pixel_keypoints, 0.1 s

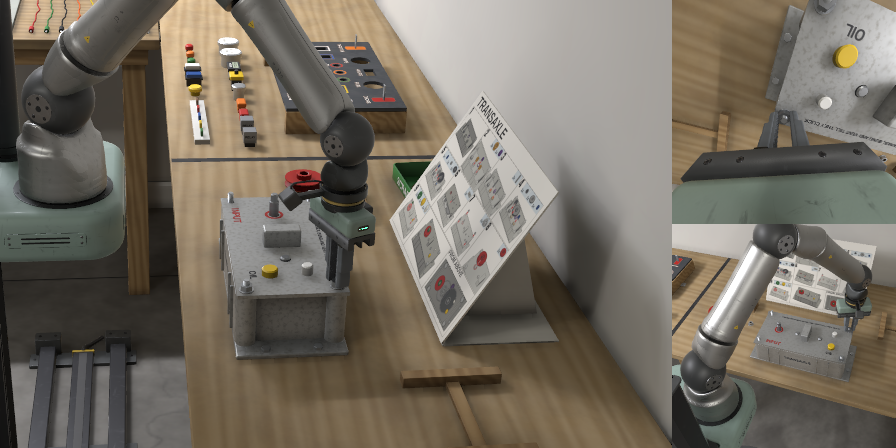R 3 78 1687, -6 89 46, -53 -42 74, 16. Camera 957, 6 -89 -46

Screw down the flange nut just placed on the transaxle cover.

R507469500502580503502570498
